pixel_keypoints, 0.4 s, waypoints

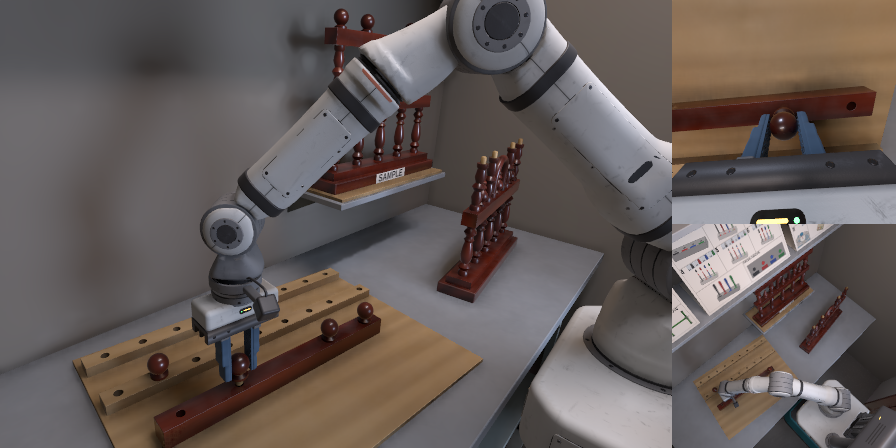R -143 207 618, -6 93 35, -74 20 -65, 30. Base. Camera 494, 6 -93 -36

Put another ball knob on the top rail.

R401618509408717493397727525 B500500500
